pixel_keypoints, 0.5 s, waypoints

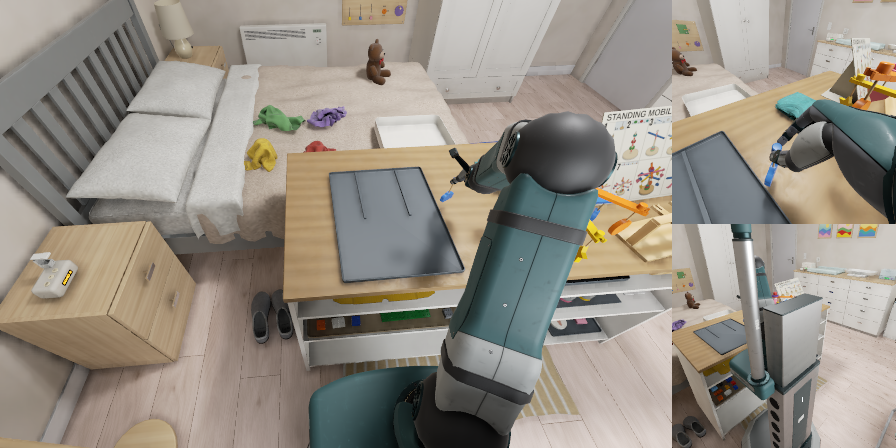R 366 -134 907, -30 15 94, 85 -41 33, 3, tips 15 35 124, 15 62 126, 7 43 72. Base. Head -6 50. Camera 1525, 0 -64 -77

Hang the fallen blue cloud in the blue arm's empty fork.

R708455262663475299667474296t500503500i501497499m500500500 B500500500 E500500
